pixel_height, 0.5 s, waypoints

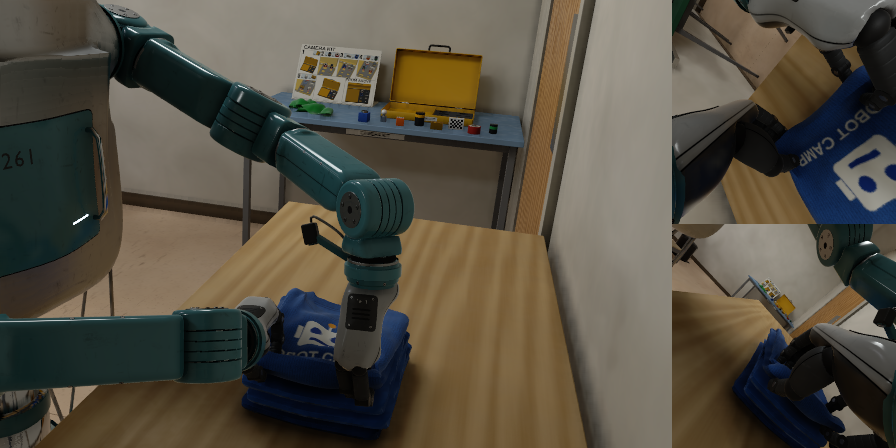R -63 450 721, 19 88 43, 17 -46 87, 22, tips 15 28 124, 21 65 124, 5 64 125. L 62 449 692, 18 88 43, 17 -46 87, 20, tips 15 -29 124, 21 -63 125, 4 -64 125. Base. Camera 535, 2 34 94, 100 -7 0

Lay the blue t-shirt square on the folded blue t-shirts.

R261357092499500500513t500494500i500507501m500507501 L360375092500500500515t500507500i500492500m500492500 B500500500
